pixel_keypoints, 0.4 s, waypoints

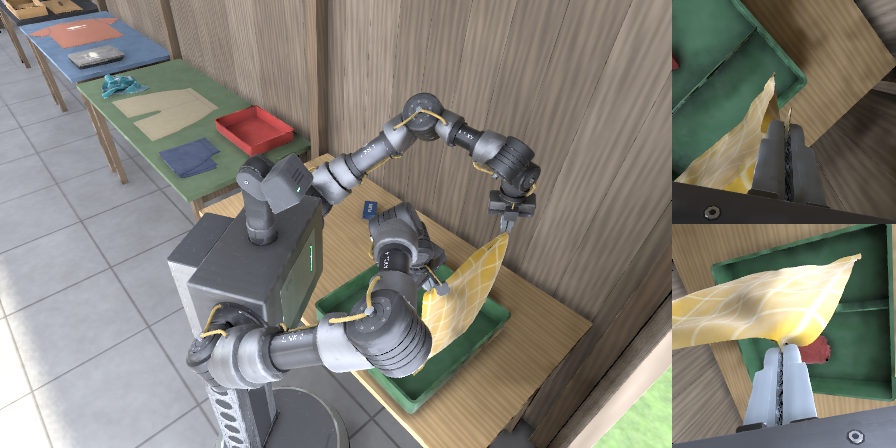R 220 143 1037, 32 50 80, -70 70 -16, 2. L 469 10 1196, 14 65 75, 96 10 -27, 2. Base. Camera 1252, 1 -75 -66

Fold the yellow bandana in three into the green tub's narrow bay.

R582555500592585500588590501 L675459500671505501665503499 B500500500
